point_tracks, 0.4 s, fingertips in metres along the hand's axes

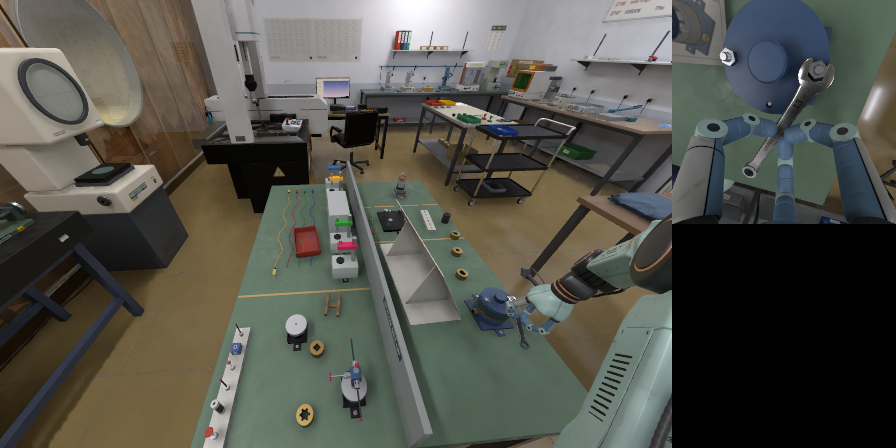R 550 286 671, -19 72 66, 93 36 -12, 6, tips 0 -17 134, 5 6 133, -6 5 134. Base. Camera 725, 0 -79 -62
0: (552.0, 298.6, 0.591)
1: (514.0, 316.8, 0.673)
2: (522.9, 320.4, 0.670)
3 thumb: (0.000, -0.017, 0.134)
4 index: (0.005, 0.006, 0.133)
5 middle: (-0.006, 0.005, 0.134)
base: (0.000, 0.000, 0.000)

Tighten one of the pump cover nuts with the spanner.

0: (553.0, 299.1, 0.590)
1: (516.0, 317.8, 0.671)
2: (522.8, 320.4, 0.669)
3 thumb: (0.000, -0.008, 0.128)
4 index: (-0.003, -0.003, 0.125)
5 middle: (0.005, -0.003, 0.125)
